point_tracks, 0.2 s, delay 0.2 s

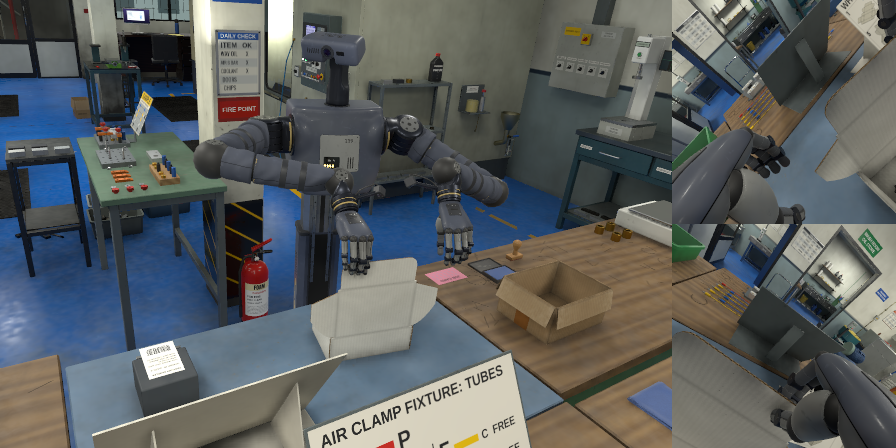R 60 105 1198, 2 98 18, 33 16 -93, 0, tips 15 39 125, 21 52 126, 4 54 125, -13 53 122, -28 56 110. L 279 80 1303, -6 94 34, -15 -35 93, 46, tips 15 -17 125, 21 -77 125, 3 -78 125, -12 -78 121, -28 -80 109. Base. Camera 851, 6 -91 -41
0: (360.0, 217.3, 1.177)
1: (358.9, 266.5, 1.207)
2: (362.1, 268.6, 1.189)
3: (0.015, 0.039, 0.125)
4: (0.021, 0.052, 0.126)
5: (0.004, 0.054, 0.125)
6: (-0.013, 0.053, 0.122)
7: (-0.028, 0.056, 0.110)
10: (450.1, 209.9, 1.262)
11: (439.4, 249.2, 1.333)
12: (448.4, 259.6, 1.273)
13: (0.015, -0.017, 0.125)
14: (0.021, -0.077, 0.125)
15: (0.003, -0.078, 0.125)
16: (-0.012, -0.078, 0.121)
17: (-0.028, -0.080, 0.109)
base: (0.000, 0.000, 0.000)

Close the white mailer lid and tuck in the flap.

0: (356.1, 216.1, 1.198)
1: (357.4, 266.1, 1.215)
2: (360.5, 267.1, 1.196)
3: (0.017, 0.055, 0.119)
4: (0.020, 0.044, 0.122)
5: (0.004, 0.052, 0.124)
6: (-0.012, 0.050, 0.121)
7: (-0.027, 0.053, 0.109)
10: (450.1, 210.0, 1.262)
11: (439.4, 249.3, 1.333)
12: (448.4, 259.7, 1.272)
17: (-0.027, -0.080, 0.109)
